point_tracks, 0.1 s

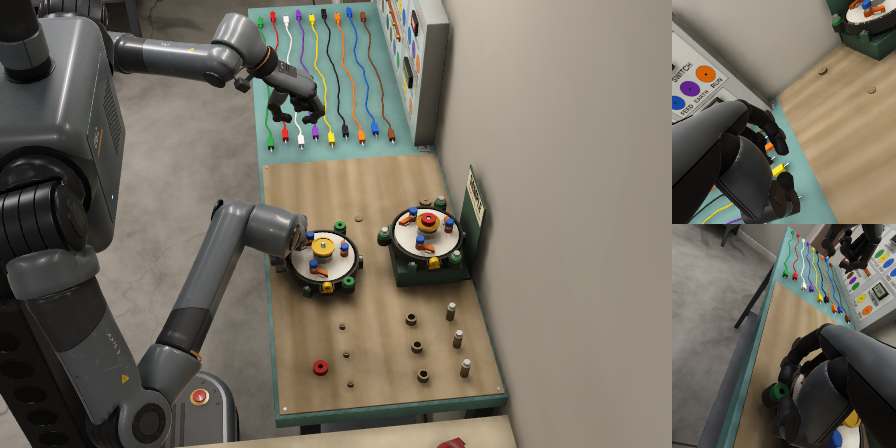R -97 61 1445, 0 67 75, 15 -74 66, 5, tips 14 30 108, 25 58 108, 6 45 64, -14 42 57. L -77 -206 1584, 0 67 74, -99 8 -8, 9, tips 17 -28 108, 25 -64 109, 6 -44 75, -13 -40 66. Base. Camera 1148, 1 -67 -74
0: (278.2, 211.8, 1.356)
1: (280.7, 261.5, 1.437)
2: (283.3, 251.1, 1.454)
3: (0.014, 0.030, 0.108)
4: (0.025, 0.058, 0.108)
5: (0.006, 0.045, 0.064)
6: (-0.014, 0.042, 0.057)
10: (294.4, 71.3, 1.495)
11: (289.2, 120.7, 1.582)
12: (303.6, 119.7, 1.585)
13: (0.017, -0.028, 0.108)
14: (0.025, -0.064, 0.109)
15: (0.006, -0.044, 0.075)
16: (-0.013, -0.040, 0.066)
base: (0.000, 0.000, 0.000)

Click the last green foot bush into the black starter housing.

0: (279.2, 214.6, 1.363)
1: (281.0, 263.3, 1.445)
2: (283.1, 255.0, 1.458)
3: (0.023, 0.062, 0.087)
4: (0.023, 0.029, 0.085)
6: (-0.013, 0.042, 0.057)
10: (296.0, 71.2, 1.497)
11: (290.6, 120.7, 1.584)
12: (304.8, 119.7, 1.586)
14: (0.026, -0.064, 0.109)
base: (0.000, 0.000, 0.001)
